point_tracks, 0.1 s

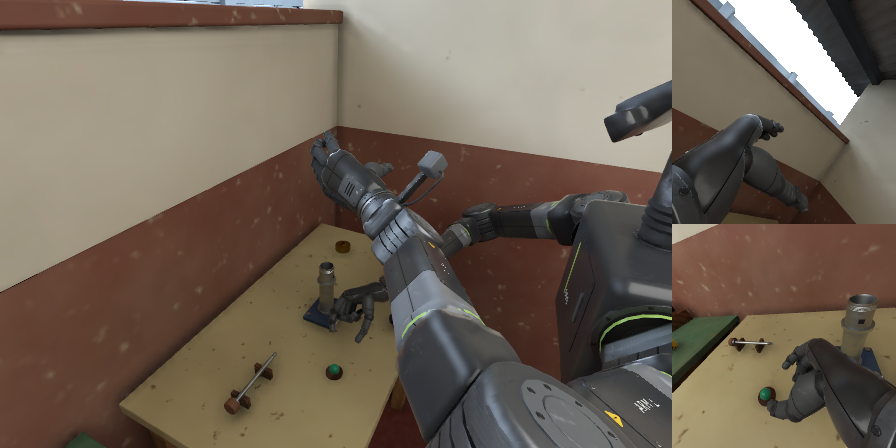R 22 250 873, -36 90 -26, -88 -24 41, 34, tips 15 13 125, 16 80 125, 6 43 74, -10 40 66, -21 39 59. L 36 -120 641, 17 -46 87, 90 43 5, 96, tips 15 12 123, 21 -106 124, 4 -106 125, -13 -107 122, -28 -104 102. Base. Camera 724, 2 -87 -49
0: (362.1, 282.2, 0.904)
1: (354.9, 334.7, 0.862)
2: (334.3, 326.6, 0.884)
3: (0.015, 0.013, 0.125)
4: (0.016, 0.080, 0.125)
5: (0.006, 0.043, 0.074)
6: (-0.010, 0.040, 0.066)
7: (-0.021, 0.039, 0.059)
10: (345.8, 177.6, 0.536)
11: (386.4, 167.4, 0.643)
12: (325.2, 137.7, 0.638)
13: (0.015, 0.012, 0.123)
14: (0.021, -0.106, 0.124)
15: (0.004, -0.106, 0.125)
16: (-0.013, -0.107, 0.122)
17: (-0.028, -0.104, 0.102)
base: (0.000, 0.000, 0.000)

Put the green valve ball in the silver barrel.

0: (359.4, 290.7, 0.912)
1: (353.4, 343.4, 0.871)
2: (332.2, 335.1, 0.892)
3: (0.015, 0.012, 0.125)
4: (0.016, 0.082, 0.125)
7: (-0.022, 0.039, 0.060)
10: (345.8, 177.6, 0.536)
11: (386.4, 167.5, 0.643)
12: (325.3, 137.7, 0.638)
